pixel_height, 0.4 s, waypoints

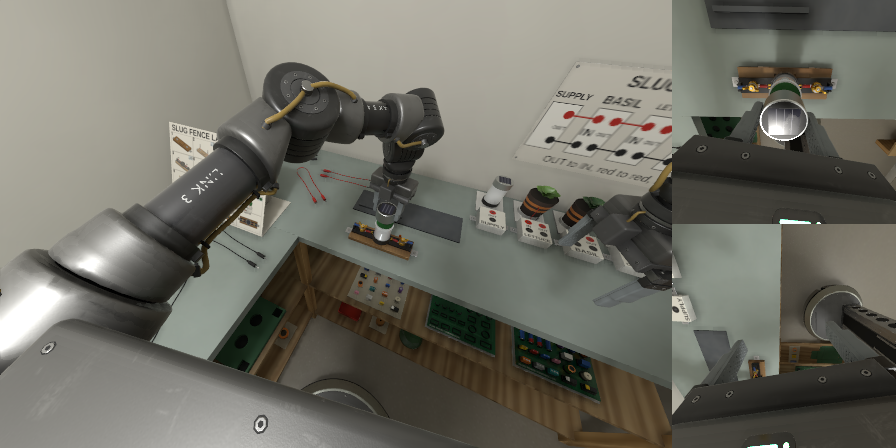R 436 343 202, 0 100 0, -18 0 -98, 110. L 147 461 457, 0 100 0, 79 0 -61, 57. Base. Camera 613, 0 75 66, 100 0 0

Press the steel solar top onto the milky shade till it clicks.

R585267270 L387210151500500500490 B500500500
